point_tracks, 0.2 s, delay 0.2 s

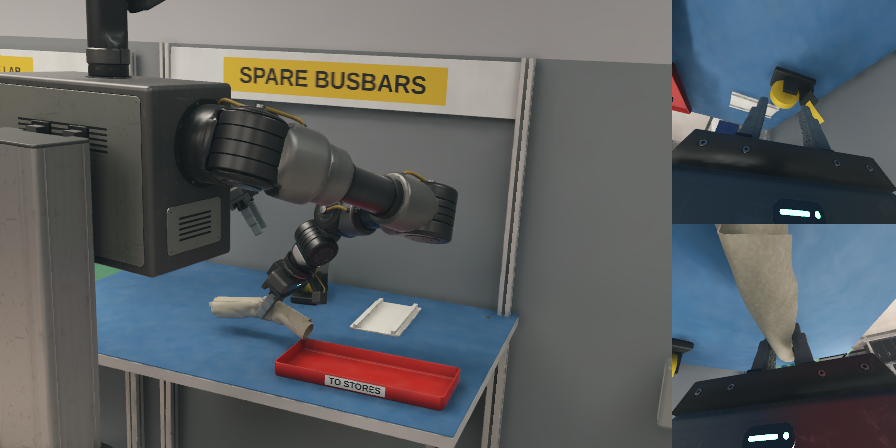R -150 186 1598, -53 71 46, -49 18 -85, 21. L -190 8 1835, 47 86 20, 7 -27 96, 44. Base. Camera 1514, 4 -97 -23
0: (293.4, 271.3, 1.544)
1: (270.6, 306.8, 1.616)
2: (259.8, 312.2, 1.581)
10: (234.1, 183.8, 1.811)
11: (260.3, 222.6, 1.866)
12: (255.7, 229.7, 1.804)
base: (0.000, 0.000, 0.000)

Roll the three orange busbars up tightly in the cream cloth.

0: (294.0, 271.2, 1.544)
1: (268.4, 307.9, 1.607)
2: (263.0, 310.6, 1.590)
10: (234.5, 184.0, 1.811)
11: (260.6, 222.8, 1.867)
12: (256.1, 229.9, 1.805)
base: (0.014, 0.000, -0.033)
